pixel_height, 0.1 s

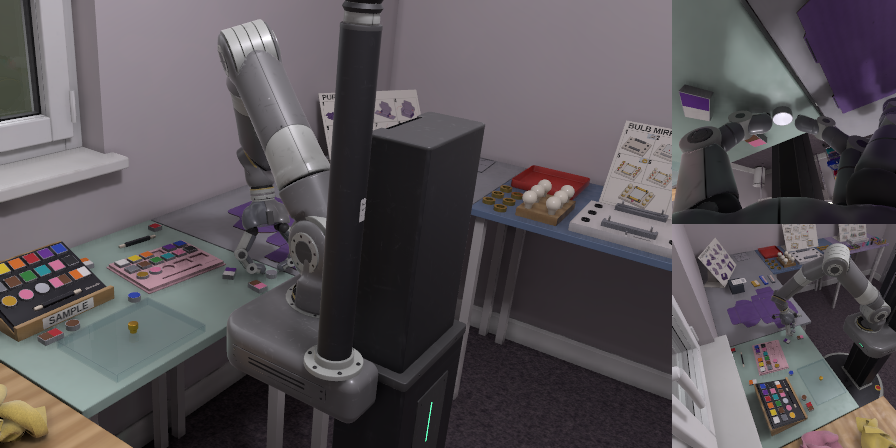R -104 742 1454, 17 95 -27, 94 -8 32, 27, tips 0 -27 157, 30 124 157, 0 24 161, -30 125 157. Base. Camera 756, 3 39 92, 100 -7 0

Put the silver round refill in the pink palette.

R271270014500500500498t500502501i500499501m500498500r500500500 B500500500
